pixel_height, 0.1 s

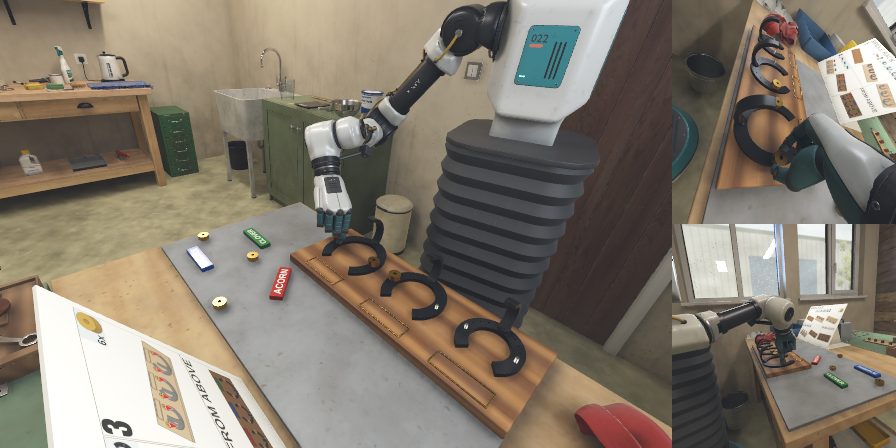R 23 391 630, 0 100 0, 28 0 -96, 12, tips 16 27 124, 16 63 126, 7 45 70, -10 42 62, -21 40 56. Base. Camera 447, 2 50 87, 100 -5 0

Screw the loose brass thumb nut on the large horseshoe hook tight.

R337234057500500500505t499496500i501504500m500500499r500500500l500500500 B500500500
